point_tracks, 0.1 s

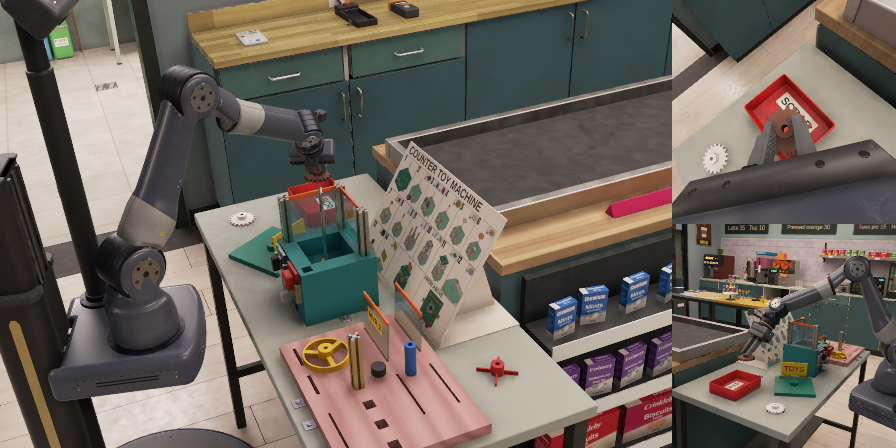R -49 -143 2022, 10 35 93, 99 -2 -10, 25. Base. Camera 1805, -7 -87 -50
0: (309.8, 147.0, 1.911)
1: (307.3, 167.7, 2.025)
2: (324.5, 167.1, 2.020)
base: (0.000, 0.000, 0.000)

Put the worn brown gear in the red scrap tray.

0: (310.5, 154.5, 1.957)
1: (312.6, 173.9, 2.071)
2: (320.1, 173.7, 2.069)
